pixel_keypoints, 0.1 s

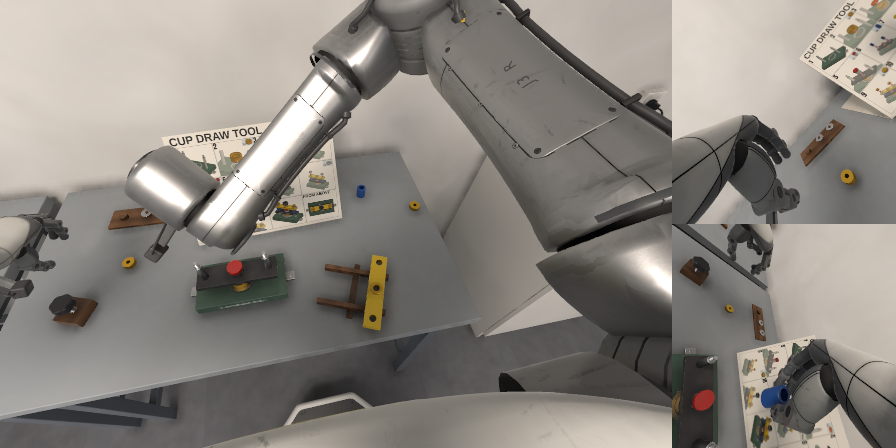R -234 -26 570, 26 28 92, -79 -49 37, 20, tips 15 31 134, 26 68 135, 7 66 135, -11 47 60. L -584 52 600, -24 33 91, 6 94 -33, 44, tips 14 -21 134, 25 -80 135, 7 -81 135, -11 -44 71. Base. Camera 1555, 0 -60 -80

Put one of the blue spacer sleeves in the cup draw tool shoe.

R312480522366513524358504514t500516495i498492498m499492496r500500500 L173509500215557502223516498t500500500r500500500 B500500500
